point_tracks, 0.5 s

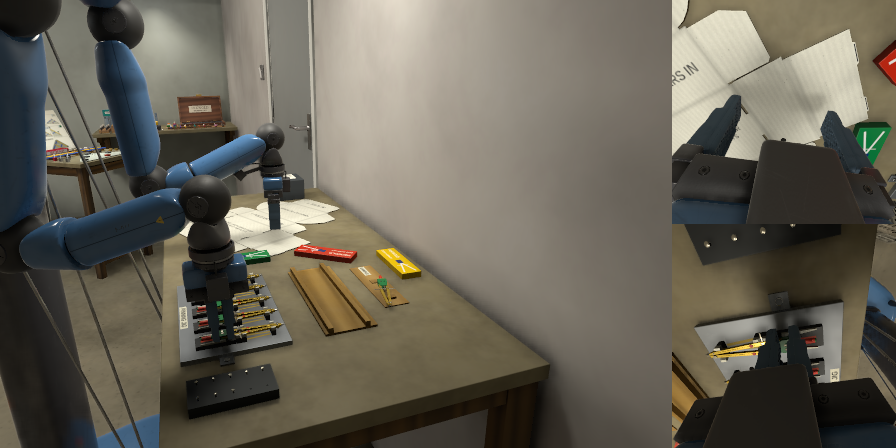R -187 175 762, 3 95 32, -95 14 -30, 12. L -168 -13 1275, 2 95 31, 13 31 -94, 94. Base. Camera 441, -2 -95 -31
0: (212.8, 262.6, 0.723)
1: (231.4, 327.4, 0.766)
2: (211.6, 331.4, 0.757)
10: (271.6, 175.4, 1.238)
11: (274.1, 224.6, 1.222)
12: (274.1, 212.2, 1.329)
base: (0.000, 0.000, 0.000)

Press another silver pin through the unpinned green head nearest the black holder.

0: (212.9, 260.5, 0.707)
1: (231.4, 327.0, 0.750)
2: (211.7, 330.9, 0.741)
10: (271.6, 175.4, 1.238)
11: (274.2, 224.6, 1.222)
12: (274.1, 212.2, 1.329)
